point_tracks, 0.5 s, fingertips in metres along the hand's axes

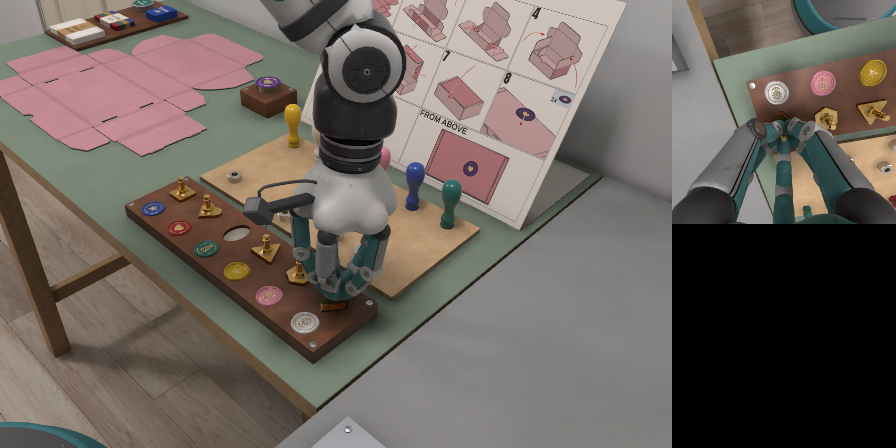R 0 63 708, -9 84 54, 35 -48 80, 2, tips 0 -9 147, 8 -2 148, 5 8 147, -6 8 147, -9 -3 147. Camera 527, 1 -79 -61
0: (345.6, 185.1, 0.643)
1: (331.4, 287.5, 0.699)
2: (338.7, 275.9, 0.717)
3 thumb: (0.000, -0.009, 0.147)
4 index: (0.008, -0.002, 0.148)
5 middle: (0.005, 0.008, 0.147)
6 ring: (-0.006, 0.008, 0.147)
7 little: (-0.009, -0.003, 0.147)

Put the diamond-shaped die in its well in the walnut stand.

0: (340.7, 191.2, 0.641)
1: (331.5, 290.4, 0.703)
2: (337.9, 279.4, 0.718)
3 thumb: (0.000, -0.003, 0.144)
4 index: (-0.001, 0.002, 0.142)
5 middle: (0.000, 0.000, 0.142)
6 ring: (-0.001, 0.001, 0.142)
7 little: (-0.002, 0.000, 0.143)
